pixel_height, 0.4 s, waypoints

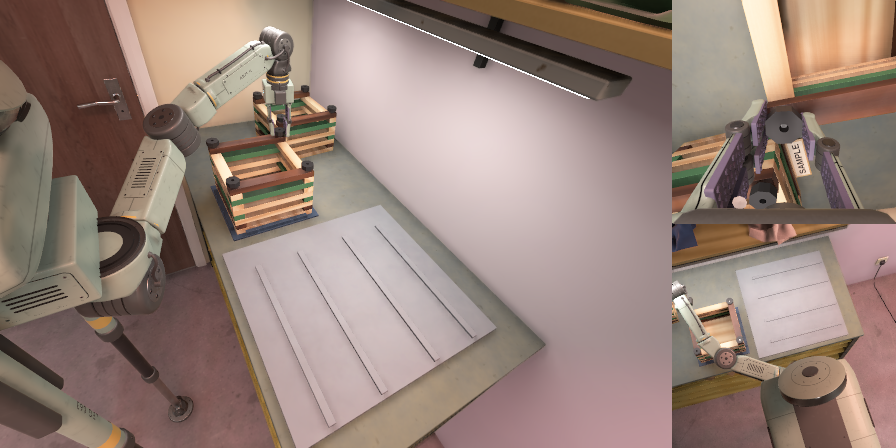R -136 486 929, 0 100 0, -95 0 -30, 32. Base. Camera 674, 7 69 72, 100 -10 0

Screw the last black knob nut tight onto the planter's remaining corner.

R278128189500522500490 B500500500
